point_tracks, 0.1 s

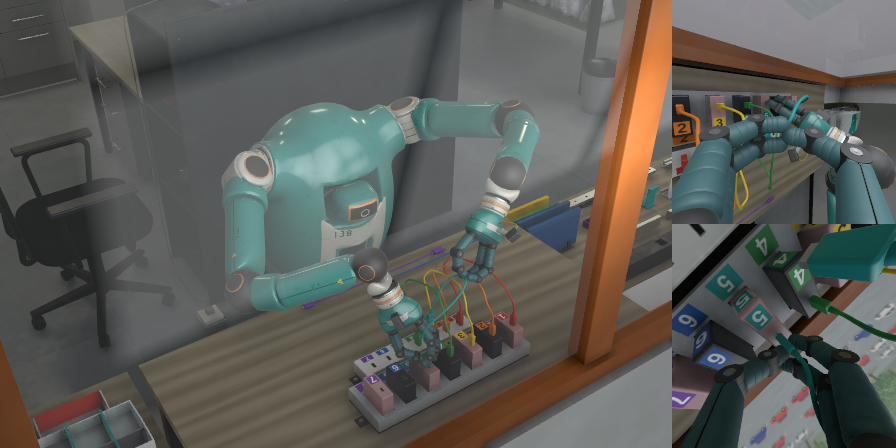R 184 277 1598, 49 84 24, 86 -43 -29, 0, tips 0 -2 142, 12 13 147, -12 -3 141. L 257 111 1574, -40 91 -6, -68 -34 -64, 0, tips 0 7 130, 12 -4 131, -12 -3 130. Base. Camera 1233, -4 -83 -55
0: (396.8, 310.9, 1.569)
1: (420.3, 360.0, 1.601)
2: (429.0, 356.4, 1.595)
3: (0.000, -0.002, 0.142)
4: (0.012, 0.013, 0.147)
5: (-0.012, -0.003, 0.141)
10: (485.2, 223.9, 1.581)
11: (459.1, 276.7, 1.567)
12: (464.8, 279.6, 1.580)
13: (0.000, 0.007, 0.130)
14: (0.012, -0.004, 0.131)
15: (-0.012, -0.003, 0.130)
base: (0.000, 0.000, 0.000)

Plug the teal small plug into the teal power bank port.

0: (396.9, 312.8, 1.572)
1: (420.1, 361.9, 1.604)
2: (428.9, 358.2, 1.598)
3: (0.000, 0.029, 0.117)
4: (0.012, -0.021, 0.128)
5: (-0.012, -0.021, 0.129)
10: (485.3, 224.0, 1.581)
11: (459.2, 276.7, 1.567)
12: (465.0, 279.7, 1.580)
13: (0.000, -0.005, 0.120)
14: (0.012, 0.006, 0.124)
15: (-0.012, 0.006, 0.124)
